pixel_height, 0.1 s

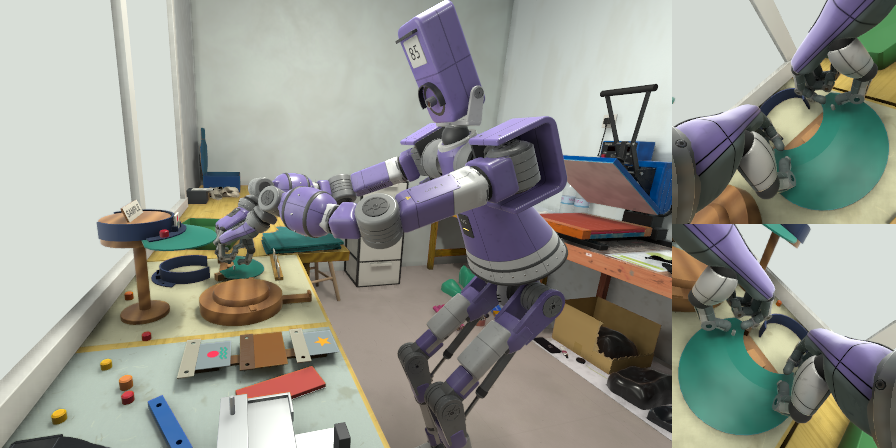R -309 343 1001, -4 100 -6, -76 -7 -65, 5, tips 18 32 106, 18 61 108, 6 44 74, -10 40 66. L -268 345 894, -8 100 3, 100 8 2, 6, tips 18 -32 106, 18 -62 107, 6 -43 74, -10 -40 66. Base. Camera 379, 1 24 97, 100 -4 0

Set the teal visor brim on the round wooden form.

R229253031499500500501t500500500i500500500m500500500r501500500 L233267029500500500501t500500500i500500500m500500500r500500500
